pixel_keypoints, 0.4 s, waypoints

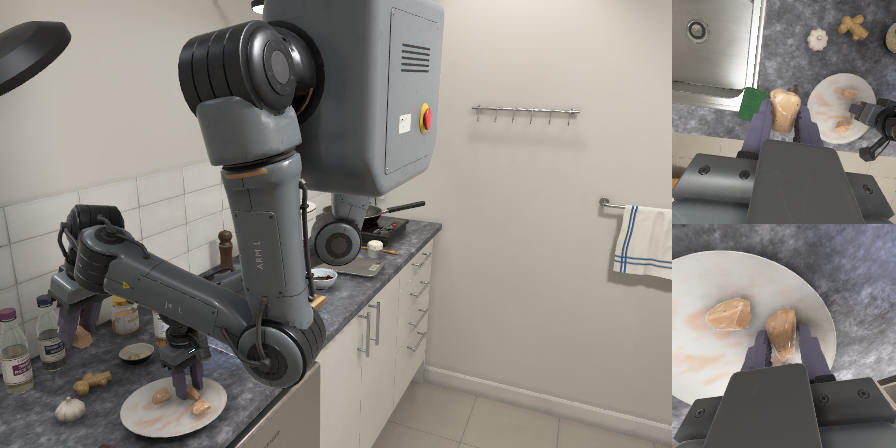R -330 369 1175, 1 94 35, 59 -28 75, 34. L -440 180 885, -35 84 42, 45 -24 86, 28. Base. Camera 708, 1 -96 -28

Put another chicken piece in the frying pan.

R348674500345751502362734498 L252573500253649498230665503 B500500500
